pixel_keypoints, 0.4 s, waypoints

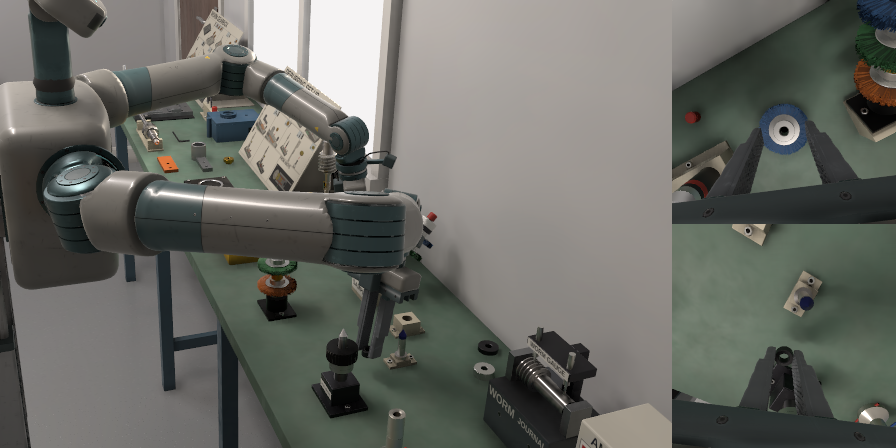R 59 220 1464, -17 93 32, 67 35 -65, 23. L 59 42 1851, 13 89 43, 3 43 -90, 56. Base. Camera 1730, 5 -90 -43

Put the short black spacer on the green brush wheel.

R502460530487547524495554535 L519455500 B500500500
